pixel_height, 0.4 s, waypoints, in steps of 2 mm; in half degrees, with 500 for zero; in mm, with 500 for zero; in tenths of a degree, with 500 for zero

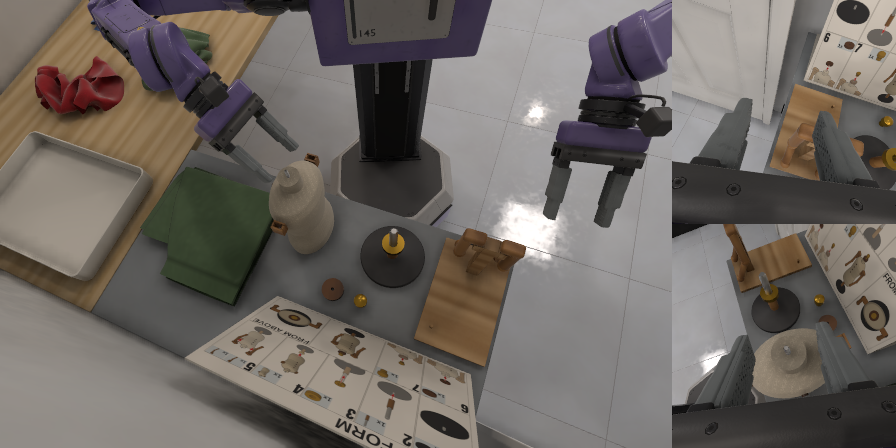R -155 501 324, 61 68 -41, -56 0 -83, 58. L 283 519 215, -17 64 -75, -98 0 22, 57. Base. Camera 1559, -11 92 38, 99 12 0

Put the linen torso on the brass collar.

R290177503 L576212519 B500500500
